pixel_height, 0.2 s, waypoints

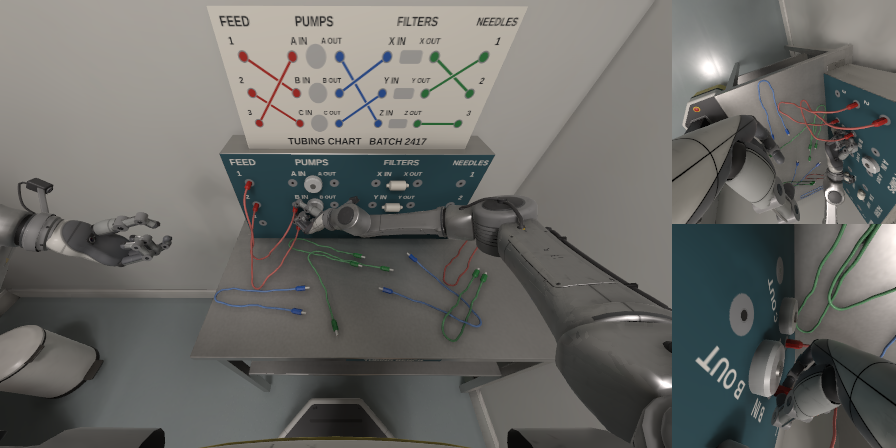R -137 498 559, -80 -21 56, -26 97 -2, 0, tips 19 45 122, 18 69 123, 7 49 67, -11 46 60. L -357 346 311, 95 0 30, 0 -100 0, 17, tips 16 -28 122, 17 -74 123, 7 -47 80, -11 -44 71. Base. Head 0 46. Camera 686, 0 72 69, 100 0 0

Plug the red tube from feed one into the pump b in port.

R294203188500500500500t503525487i505476487m500500500r500499501 L163230339500500500501t500500500i500500500m500500500r500500500 B500500500
